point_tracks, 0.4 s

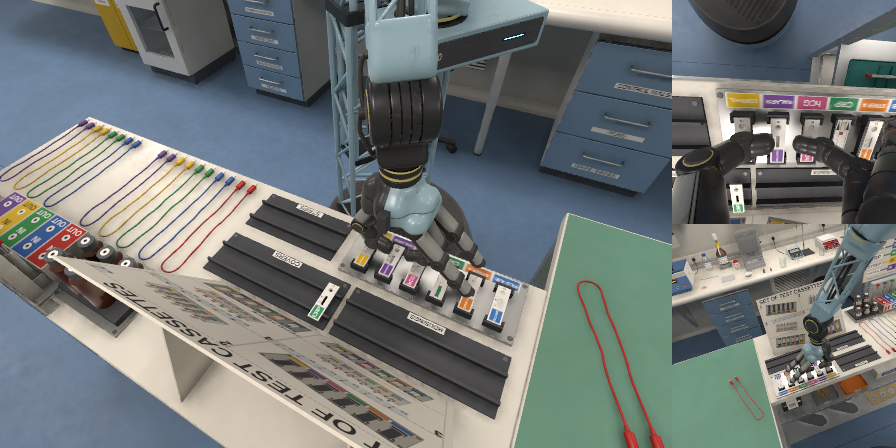R 108 51 653, 11 68 73, 86 30 -41, 21, tips 0 -23 157, 30 124 157, 0 21 160, -30 124 158. Camera 565, -5 -65 -75
0: (398.8, 202.8, 0.566)
1: (386.8, 248.9, 0.661)
2: (408.8, 256.6, 0.645)
3: (0.000, -0.023, 0.157)
4: (0.030, 0.124, 0.157)
5: (0.000, 0.021, 0.160)
6: (-0.030, 0.124, 0.158)

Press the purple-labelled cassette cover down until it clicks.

0: (403.5, 214.6, 0.561)
1: (391.7, 259.9, 0.656)
2: (414.2, 267.8, 0.639)
3: (0.000, -0.023, 0.158)
4: (0.030, 0.124, 0.158)
6: (-0.030, 0.125, 0.157)
